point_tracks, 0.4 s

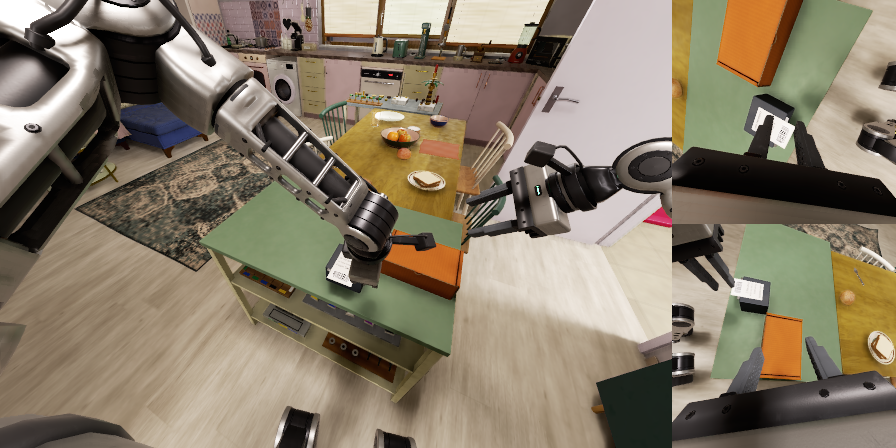R 273 -15 437, -51 26 82, 18 -90 40, 58. L 73 89 471, 15 44 88, -25 88 -40, 30. Base. Camera 551, 0 -73 -68
0: (556.0, 192.6, 0.338)
1: (476.2, 233.9, 0.421)
2: (473.5, 198.1, 0.452)
10: (368.4, 245.3, 0.365)
11: (367.3, 277.0, 0.461)
12: (371.8, 254.4, 0.481)
base: (0.000, 0.000, 0.000)

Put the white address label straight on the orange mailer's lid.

0: (521.3, 188.5, 0.386)
1: (465.6, 234.6, 0.464)
2: (463.3, 208.7, 0.503)
10: (342.6, 282.4, 0.357)
11: (353.3, 288.9, 0.469)
12: (358.4, 265.5, 0.474)
